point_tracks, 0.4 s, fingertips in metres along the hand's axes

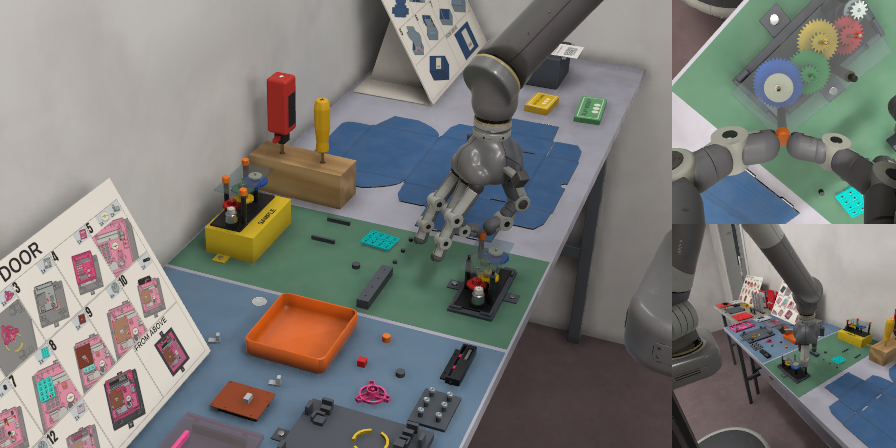R 241 14 1818, -3 89 46, -93 15 -34, 5, tips 0 -16 158, 30 94 177, 0 12 160, -30 95 176. Base. Camera 1002, 1 -86 -50
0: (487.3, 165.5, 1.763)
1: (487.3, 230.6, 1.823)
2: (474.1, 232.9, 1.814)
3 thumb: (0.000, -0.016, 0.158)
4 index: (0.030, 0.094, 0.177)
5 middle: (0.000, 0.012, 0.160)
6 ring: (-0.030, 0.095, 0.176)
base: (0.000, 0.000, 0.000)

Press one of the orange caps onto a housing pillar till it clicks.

0: (490.4, 170.2, 1.770)
1: (486.0, 235.8, 1.827)
2: (475.4, 237.1, 1.820)
3 thumb: (0.000, -0.010, 0.155)
5 middle: (0.000, 0.004, 0.156)
6 ring: (-0.030, 0.096, 0.176)
